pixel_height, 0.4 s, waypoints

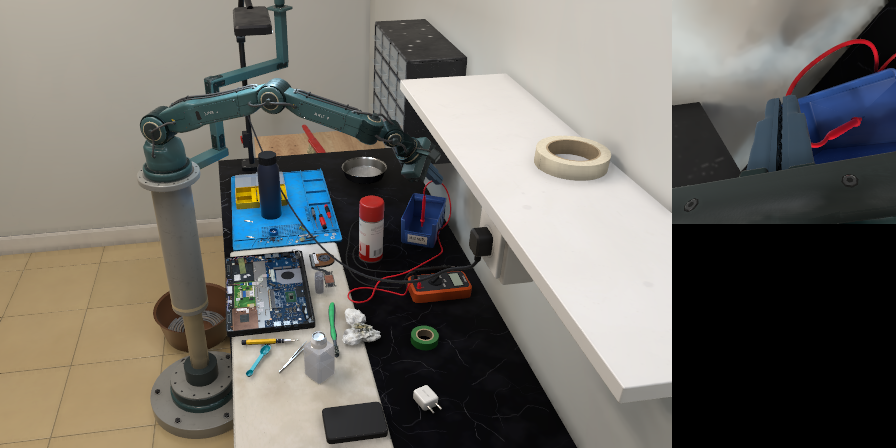R 268 804 1526, 62 74 27, -33 56 -76, 1. Camera 994, -1 53 85, 100 1 0

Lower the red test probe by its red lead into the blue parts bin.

R432194163497502504499
